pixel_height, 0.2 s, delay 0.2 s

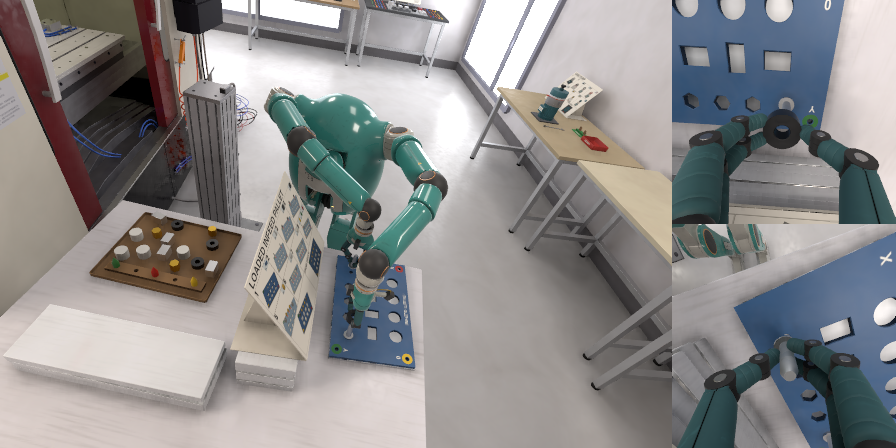R 200 887 804, -2 100 2, 92 2 -40, 5, tips 0 -12 144, 12 11 146, -12 10 146. L 184 845 555, -1 100 3, -7 3 -100, 33, tips 0 25 145, 12 -26 146, -12 -25 146. Base. Camera 969, 10 67 74, 99 -15 0

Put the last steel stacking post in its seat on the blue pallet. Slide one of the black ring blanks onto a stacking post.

R352262069499500500495t500509496i500492497m500494497 L353319107499500500485t500488497i500509498m500508497 B500500500
